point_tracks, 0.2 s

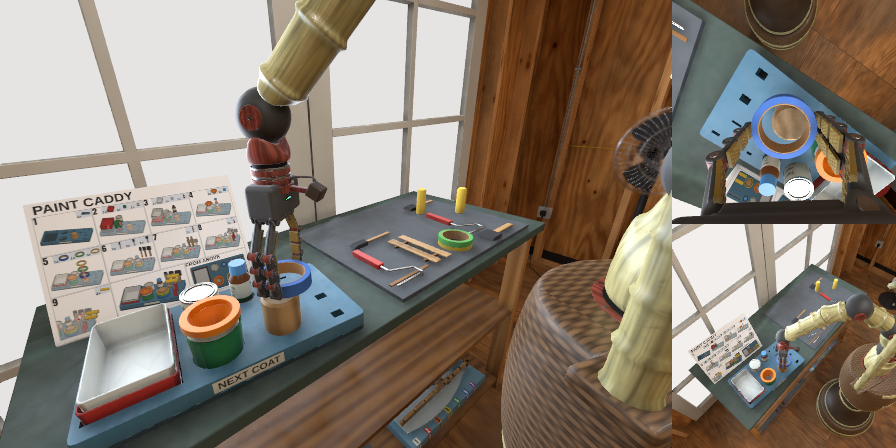R -96 93 559, 5 92 38, -33 37 -87, 95. Base. Camera 1278, -4 -93 -38
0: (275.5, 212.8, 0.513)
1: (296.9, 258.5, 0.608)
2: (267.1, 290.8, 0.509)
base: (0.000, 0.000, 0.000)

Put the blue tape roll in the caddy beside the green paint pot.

0: (269.5, 216.6, 0.508)
1: (291.0, 262.7, 0.602)
2: (260.8, 295.1, 0.504)
